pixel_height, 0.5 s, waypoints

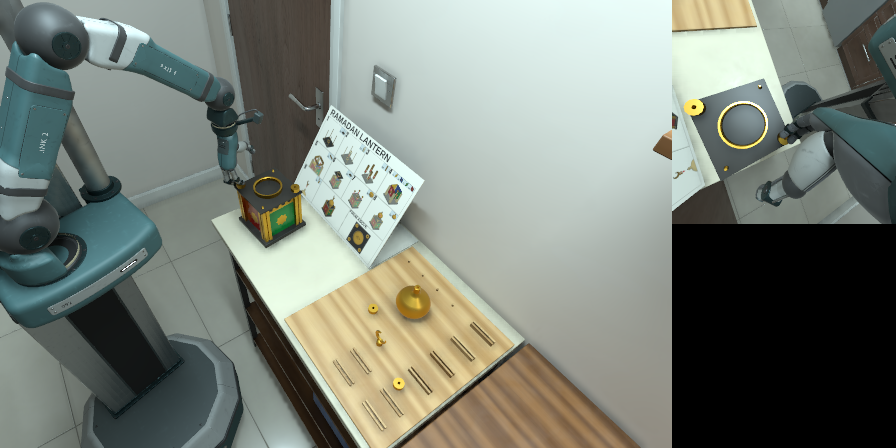R -235 740 902, 26 80 53, -36 60 -72, 77, tips 15 1 124, 24 92 126, 6 94 126. Base. Camera 943, 2 73 68, 100 -3 0

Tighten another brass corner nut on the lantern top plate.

R244163209502491497470t500521501i500479500m501500499 B500500500
